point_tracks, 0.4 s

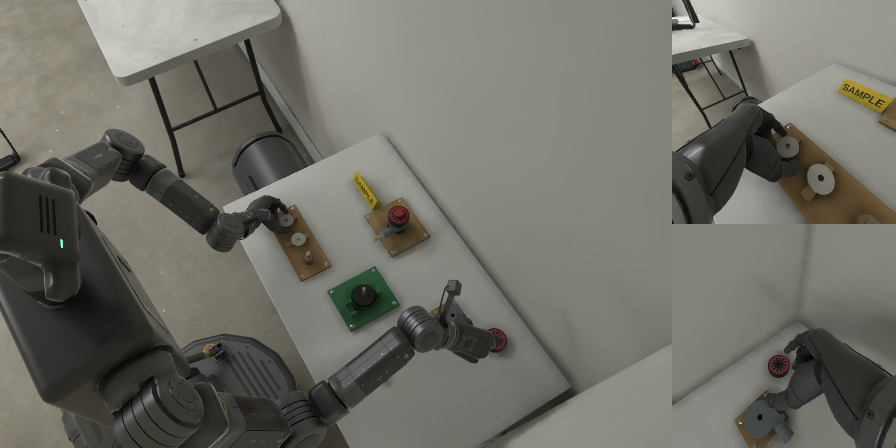R 323 232 1237, 33 -5 94, 84 46 -27, 51, tips 15 2 124, 15 91 126, 6 44 75, -10 40 66, -22 39 60. L -136 -11 1464, 61 34 72, 7 88 -47, 27, tips 15 -16 124, 15 -74 126, 6 -44 74, -10 -40 66, -21 -39 60. Base. Camera 1303, -2 -47 -88
0: (474.5, 339.7, 1.124)
1: (464.9, 318.5, 1.247)
2: (493.7, 334.7, 1.228)
3: (0.015, 0.002, 0.124)
4: (0.015, 0.091, 0.126)
5: (0.006, 0.044, 0.075)
6: (-0.010, 0.040, 0.066)
7: (-0.022, 0.039, 0.060)
10: (251.4, 202.4, 1.378)
11: (284.1, 226.7, 1.453)
12: (283.6, 211.1, 1.475)
13: (0.015, -0.016, 0.124)
14: (0.015, -0.074, 0.126)
15: (0.006, -0.044, 0.074)
16: (-0.010, -0.040, 0.066)
17: (-0.021, -0.039, 0.060)
base: (0.000, 0.000, 0.000)

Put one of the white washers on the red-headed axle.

0: (474.5, 339.6, 1.124)
1: (464.8, 318.4, 1.247)
2: (493.7, 334.6, 1.228)
7: (-0.021, 0.039, 0.059)
10: (251.7, 202.6, 1.378)
11: (284.2, 223.6, 1.458)
12: (283.9, 214.6, 1.471)
13: (0.015, -0.022, 0.124)
14: (0.015, -0.065, 0.126)
